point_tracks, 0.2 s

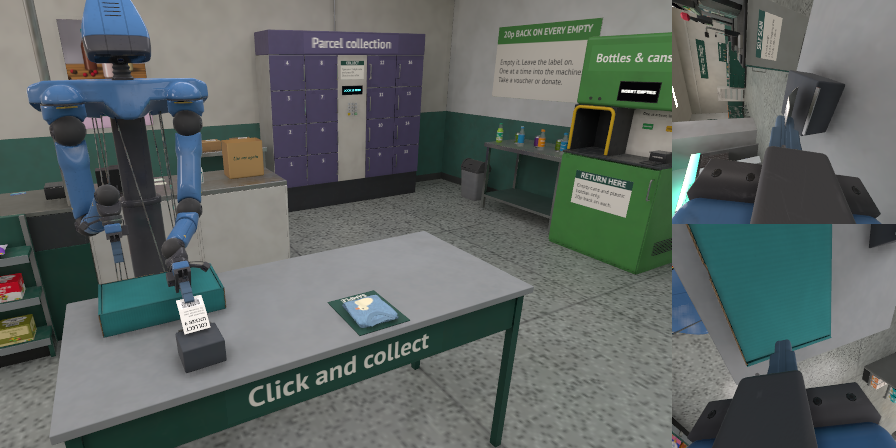R -753 122 1535, 14 99 7, 43 0 -90, 0. L -453 234 1364, 44 67 -60, -20 72 66, 0. Base. Camera 830, -1 -94 -34
0: (111.5, 224.1, 1.527)
1: (117.7, 258.0, 1.544)
2: (117.6, 258.4, 1.526)
10: (179.2, 270.5, 1.436)
11: (188.1, 301.1, 1.371)
12: (188.0, 297.1, 1.357)
base: (0.000, 0.000, 0.000)

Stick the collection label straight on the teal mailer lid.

0: (111.5, 224.1, 1.527)
1: (117.7, 258.1, 1.544)
2: (117.6, 258.5, 1.526)
10: (179.0, 269.7, 1.437)
11: (187.8, 300.4, 1.372)
12: (187.7, 296.0, 1.357)
